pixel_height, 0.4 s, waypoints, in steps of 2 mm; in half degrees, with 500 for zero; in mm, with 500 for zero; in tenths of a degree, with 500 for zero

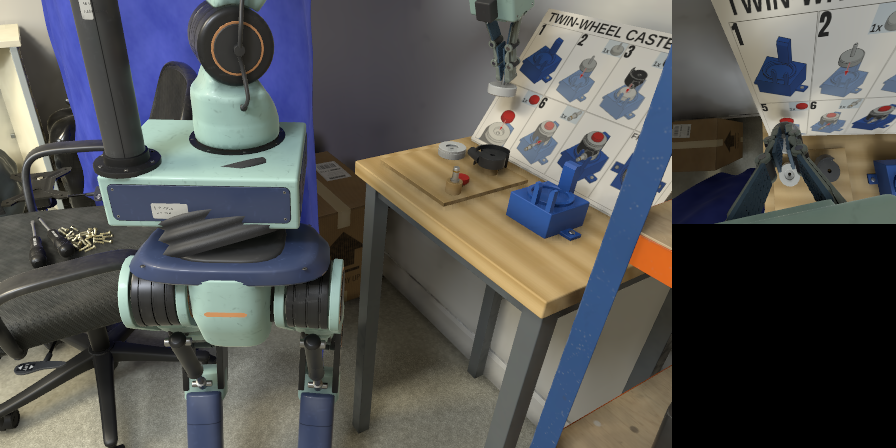R 336 260 1005, 31 92 25, 63 0 -78, 6. Base. Camera 1250, 1 52 85, 100 -2 0

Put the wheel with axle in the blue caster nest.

R563097490504520494494 B499500500
